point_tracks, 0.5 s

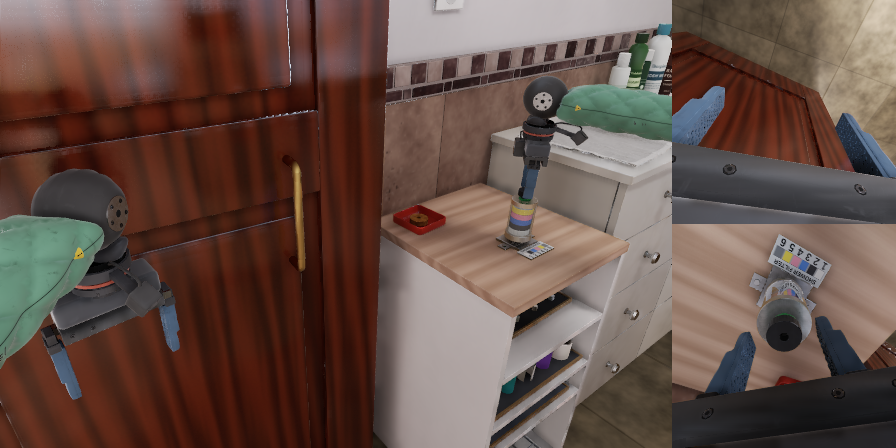R 446 -85 1107, 1 88 47, -27 45 -85, 60. L -261 171 589, 1 88 47, -76 31 -57, 110. Base. Camera 596, -1 -88 -47
0: (536.3, 136.5, 1.050)
1: (525.2, 180.0, 1.141)
2: (527.6, 193.3, 1.073)
10: (101.1, 280.6, 0.533)
11: (67.8, 387.3, 0.552)
12: (174.3, 337.1, 0.626)
base: (0.000, 0.000, 0.000)

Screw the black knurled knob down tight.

0: (542.0, 105.9, 1.018)
1: (530.0, 153.1, 1.109)
2: (532.8, 165.1, 1.040)
10: (100.4, 281.1, 0.532)
11: (67.3, 387.8, 0.552)
12: (173.9, 337.4, 0.626)
